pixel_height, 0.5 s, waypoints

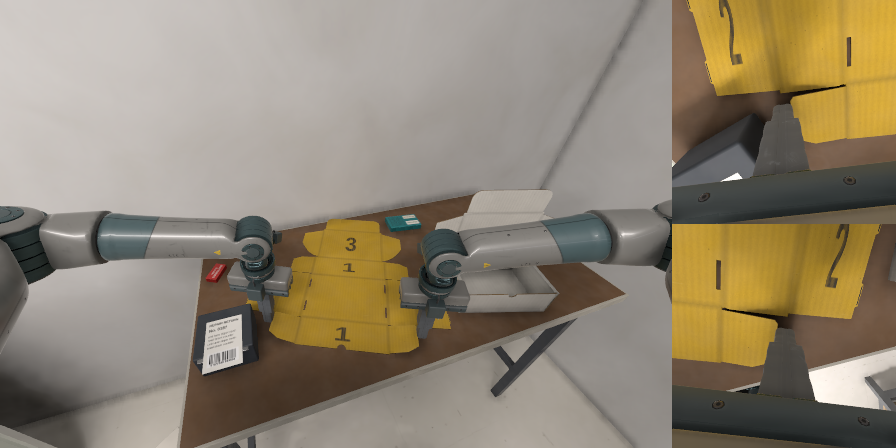R 206 587 337, 5 100 -1, 99 -5 -11, 0. L -170 587 379, -4 100 1, 99 4 -11, 0. Base. Camera 616, 0 61 79, 100 0 0

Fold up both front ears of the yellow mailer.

R419327043500498502500 L270312043500500499500 B500500500
